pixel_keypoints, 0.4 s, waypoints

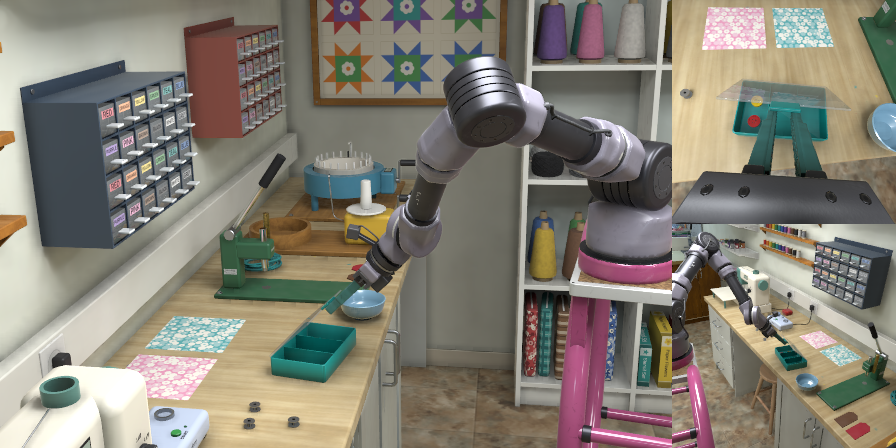R -3 166 1742, -63 63 46, 35 -29 89, 18. Camera 801, -3 -96 -29

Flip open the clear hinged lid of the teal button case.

R506524503470589502478580502
